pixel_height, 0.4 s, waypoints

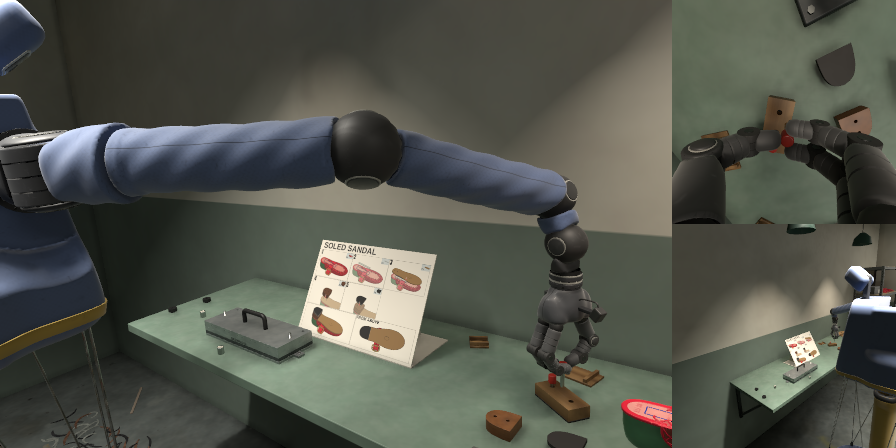R 425 518 893, 0 100 0, -94 0 -33, 3, tips 0 -14 158, 15 11 159, -15 12 160. Base. Camera 620, -2 20 98, 100 8 0

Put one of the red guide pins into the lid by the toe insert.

R491344133500509501497t500502499i500499499m500498499 B500500501
